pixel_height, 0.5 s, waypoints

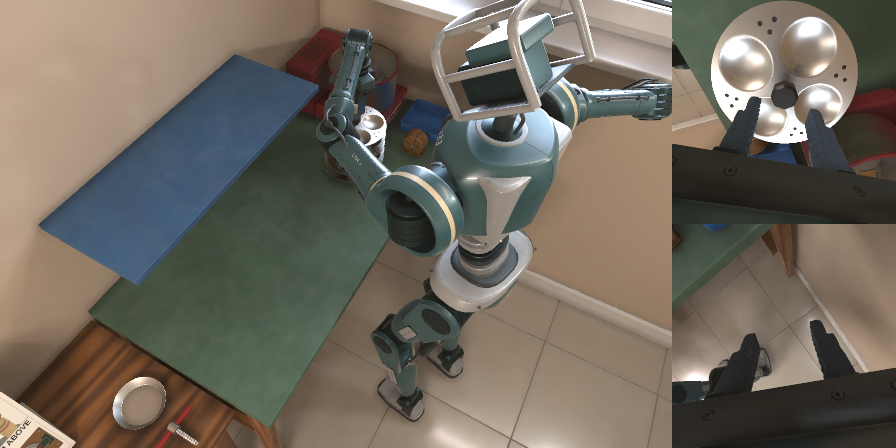R 502 1144 1185, -22 94 28, 80 1 59, 51. L 56 977 1156, 0 100 0, -50 0 86, 46. Base. Camera 1242, 0 80 60, 100 0 0

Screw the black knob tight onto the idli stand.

R492138098 L355114225499382500500 B500500500
